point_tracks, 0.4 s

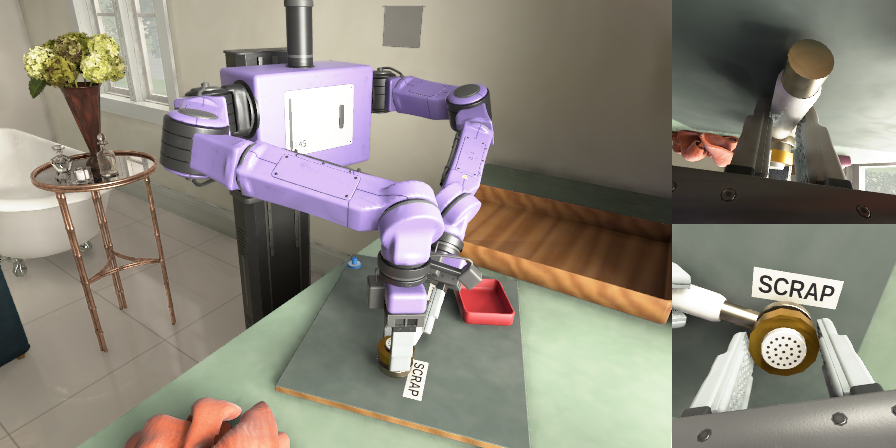R 88 179 642, -1 90 43, 2 43 -90, 54. L 136 164 730, -34 92 -21, 87 22 -44, 23. Base. Camera 497, 1 -90 -43
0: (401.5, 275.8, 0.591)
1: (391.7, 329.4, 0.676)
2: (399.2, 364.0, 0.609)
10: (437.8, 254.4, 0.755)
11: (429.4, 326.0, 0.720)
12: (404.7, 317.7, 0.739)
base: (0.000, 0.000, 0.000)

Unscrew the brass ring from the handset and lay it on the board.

0: (401.2, 278.0, 0.592)
1: (391.2, 328.3, 0.683)
2: (398.9, 368.9, 0.605)
10: (437.2, 255.1, 0.755)
11: (426.8, 326.0, 0.723)
12: (407.0, 319.4, 0.738)
